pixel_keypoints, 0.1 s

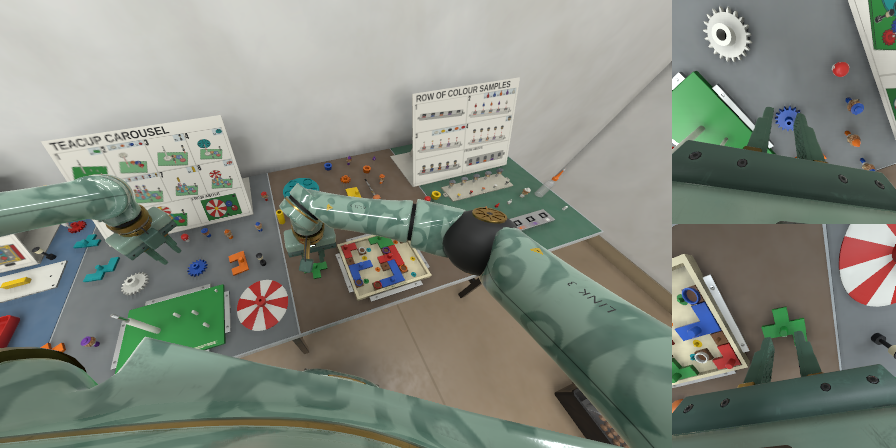R -58 93 593, 1 60 80, -97 20 -14, 28. L -428 77 574, -1 61 79, 49 -68 54, 28. Base. Camera 583, 0 -60 -80

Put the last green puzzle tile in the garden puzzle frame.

R473513500486548500468554500 L271502496316534497299555496
